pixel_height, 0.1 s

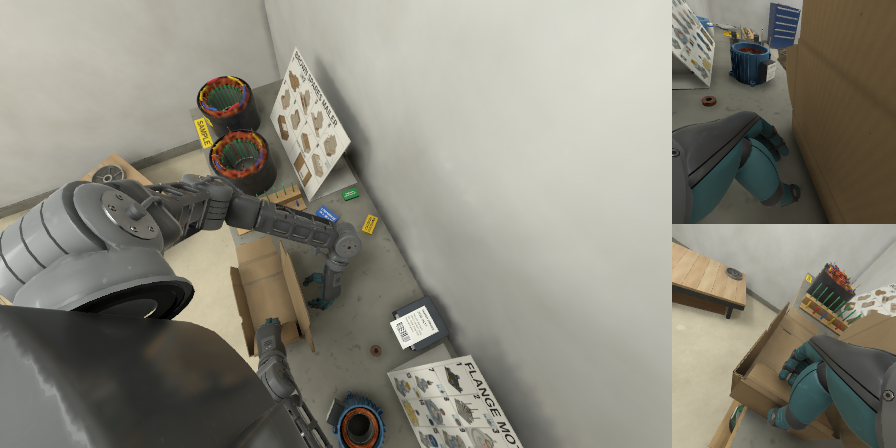R -179 871 -19, 2 100 -5, -35 5 94, 42, tips 15 19 125, 21 75 125, 4 76 125, -12 76 122. L -79 872 118, -66 75 -7, -32 -19 93, 42, tips 15 -19 124, 21 -75 125, 4 -75 125, -12 -76 122. Base. Head 55 69. Camera 930, 0 93 36, 100 0 0

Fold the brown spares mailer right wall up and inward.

R272342056499501500501t500500500i500500500m500500500r500500500 L308296056497502501500t500500500m500500501r500500500 B500500500
